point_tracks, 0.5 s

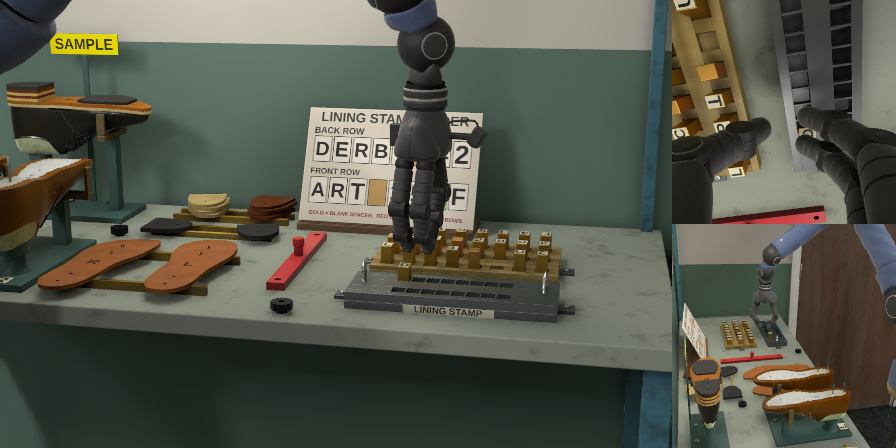R 123 14 1561, 1 97 26, -43 23 -87, 24, tips 0 -24 177, 15 22 178, -15 23 179. Base. Camera 1294, -1 -97 -25
0: (423.9, 148.1, 1.531)
1: (428.5, 229.0, 1.580)
2: (417.3, 236.6, 1.542)
3: (0.000, -0.024, 0.177)
4: (0.015, 0.022, 0.178)
5: (-0.015, 0.023, 0.179)
base: (0.000, 0.000, 0.000)

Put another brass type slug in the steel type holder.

0: (473.1, 141.4, 1.580)
1: (486.3, 223.4, 1.612)
2: (455.9, 223.9, 1.610)
3: (0.000, -0.023, 0.177)
